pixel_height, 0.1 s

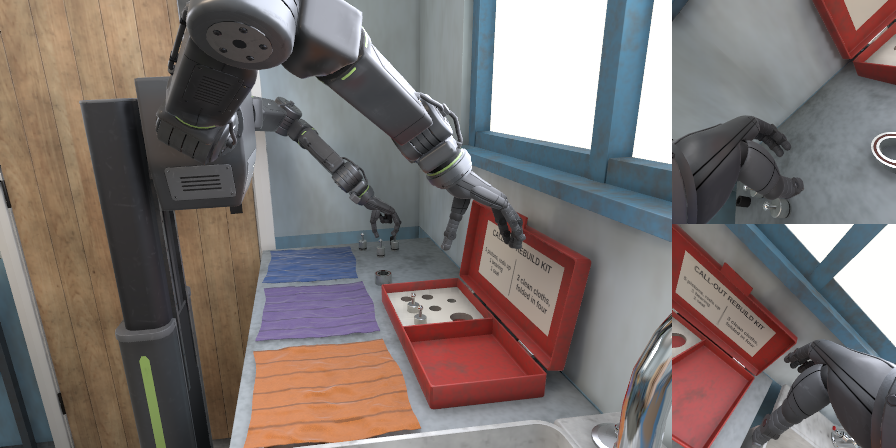R 206 229 642, 0 100 0, 100 0 10, 81, tips 13 -10 103, 18 89 104, 3 90 105, -11 90 102, -24 88 86. L 126 406 1252, 4 100 0, -99 4 -9, 37, tips 12 -15 105, 20 -64 105, 5 -64 105, -8 -34 55, -18 -33 50. Base. Camera 514, -1 28 96, 100 5 0

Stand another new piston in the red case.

R477241284500500500500 L381226108500500503499t500500500i500500500m500499500l500500500
